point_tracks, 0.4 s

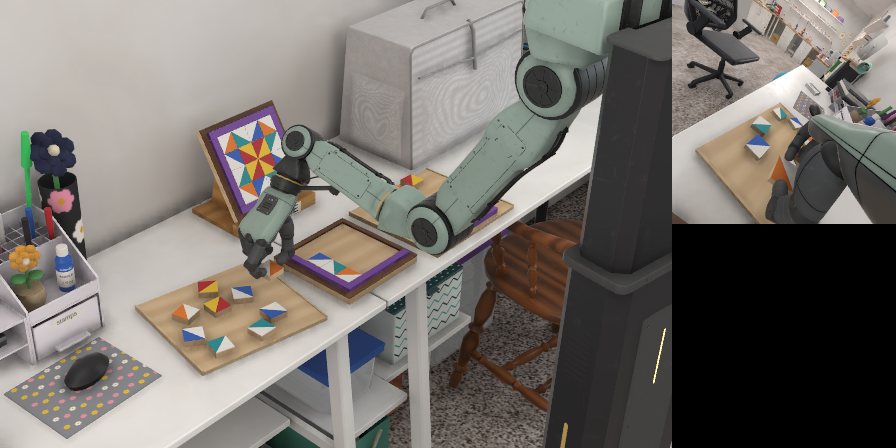R -133 94 2158, -1 85 52, -64 39 -66, 19, tips 23 29 129, 23 82 131, 8 53 76, -13 50 68. Base. Camera 1283, 1 -85 -53
0: (267.9, 218.5, 2.095)
1: (275.8, 265.4, 2.171)
2: (262.4, 273.6, 2.145)
3: (0.023, 0.029, 0.129)
4: (0.023, 0.082, 0.131)
5: (0.008, 0.053, 0.076)
6: (-0.013, 0.050, 0.068)
base: (0.000, 0.000, 0.000)

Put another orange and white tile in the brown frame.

0: (296.6, 199.4, 2.182)
1: (301.2, 246.3, 2.253)
2: (293.2, 251.1, 2.238)
3: (0.023, 0.034, 0.128)
4: (0.024, 0.078, 0.129)
6: (-0.013, 0.052, 0.067)
